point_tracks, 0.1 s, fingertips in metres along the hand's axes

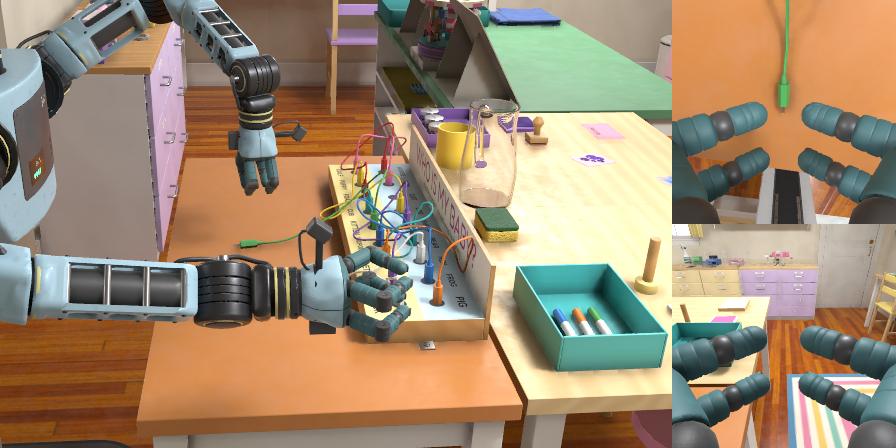R 92 76 959, 100 -2 9, 9 42 -90, 19, tips 19 -18 109, 19 18 109, -19 18 109, -19 -18 109. L -143 -53 1510, -2 90 43, 28 42 -87, 20, tips 19 18 109, 19 -18 109, -19 -18 109, -19 18 109. Base. Camera 696, 2 -91 -42
0: (310.6, 291.4, 0.948)
1: (411.5, 280.4, 0.976)
2: (417.4, 296.9, 0.941)
3 thumb: (0.019, -0.018, 0.109)
4 index: (0.019, 0.018, 0.109)
5 middle: (-0.019, 0.018, 0.109)
6 ring: (-0.019, -0.018, 0.109)
10: (255.0, 131.0, 1.458)
11: (258.4, 198.0, 1.493)
12: (254.1, 189.6, 1.527)
13 thumb: (0.019, 0.018, 0.109)
14 index: (0.019, -0.018, 0.109)
15 middle: (-0.019, -0.018, 0.109)
16 ring: (-0.019, 0.018, 0.109)
base: (0.000, 0.000, 0.000)

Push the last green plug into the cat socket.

0: (310.6, 291.3, 0.948)
1: (411.5, 280.4, 0.976)
2: (417.4, 296.8, 0.941)
3 thumb: (0.019, -0.018, 0.110)
4 index: (0.019, 0.017, 0.109)
6 ring: (-0.019, -0.019, 0.109)
10: (260.4, 151.9, 1.477)
11: (264.3, 217.5, 1.511)
12: (260.6, 208.7, 1.546)
